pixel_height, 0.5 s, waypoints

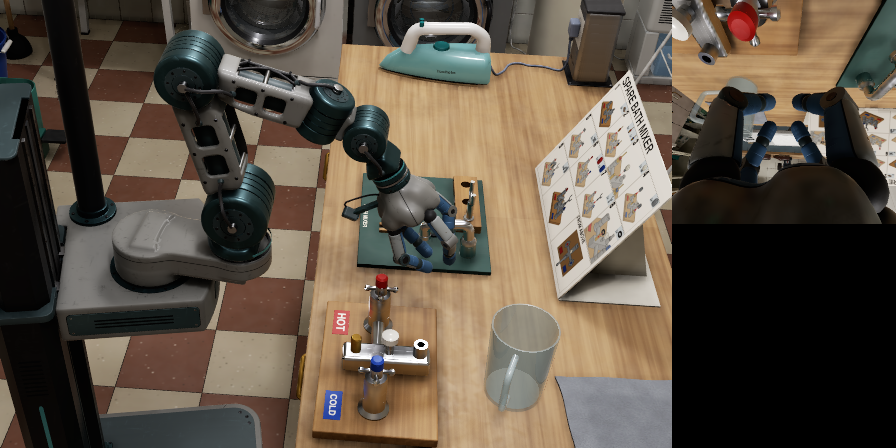R 204 1048 1214, 50 86 -8, 67 -33 67, 37, tips 0 -28 157, 28 0 157, 0 28 157, -28 0 157. Base. Camera 1221, 2 63 77, 100 -3 0

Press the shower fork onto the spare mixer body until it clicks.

R465187172518495511501t500500500i500500500m500499501r500500500 B500500500
